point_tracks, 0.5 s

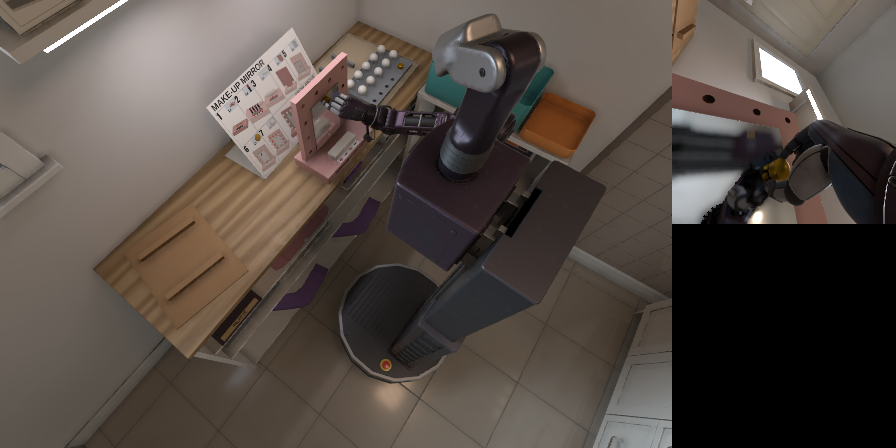R -22 -372 1053, -79 -54 29, -50 31 -81, 18, tips 13 18 104, 13 60 105, 5 37 62, -8 34 56, -18 33 50. Base. Camera 1817, -4 -43 -90
0: (359.6, 119.1, 1.019)
1: (330.9, 101.3, 1.068)
2: (324.5, 101.6, 1.038)
3: (0.013, 0.018, 0.104)
4: (0.013, 0.060, 0.105)
5: (0.005, 0.037, 0.062)
6: (-0.008, 0.034, 0.056)
7: (-0.018, 0.033, 0.050)
base: (0.000, 0.000, 0.000)

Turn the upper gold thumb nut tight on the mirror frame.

0: (359.5, 118.8, 1.018)
1: (330.6, 96.0, 1.050)
2: (324.1, 106.8, 1.053)
5: (0.005, 0.037, 0.061)
6: (-0.008, 0.034, 0.055)
7: (-0.018, 0.032, 0.050)
